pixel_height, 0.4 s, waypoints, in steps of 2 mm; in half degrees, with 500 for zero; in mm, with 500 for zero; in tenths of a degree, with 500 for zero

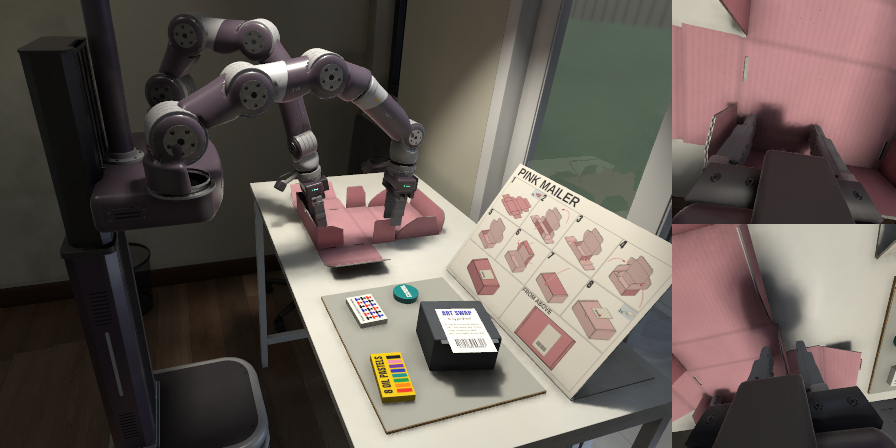R 169 535 1082, -7 100 -3, 27 -1 -96, 35. L -29 596 1195, 20 98 6, 30 0 -96, 76. Base. Camera 1433, 2 46 89, 100 -4 0

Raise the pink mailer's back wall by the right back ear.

R392216449500500500500 L316219412500500501500 B500500500
